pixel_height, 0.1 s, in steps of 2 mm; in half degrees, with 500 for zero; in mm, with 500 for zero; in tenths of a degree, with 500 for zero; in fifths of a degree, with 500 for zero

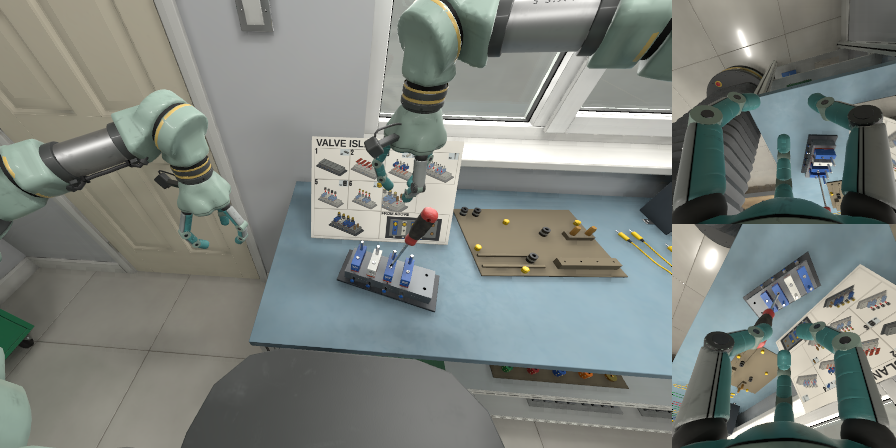R 124 299 385, 1 100 2, -14 -2 99, 33, tips 0 -24 147, 21 12 147, -21 12 147. L -241 413 372, -1 100 0, -19 0 98, 62, tips 0 39 147, 34 -19 146, -34 -20 146. Base. Head 5 46. Camera 1393, 0 72 69, 100 0 0

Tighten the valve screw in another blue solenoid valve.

R414189545501500510516t500489500i509505500m491505500 L221232490500500500501t500500500i500500500m499500500 B500500500
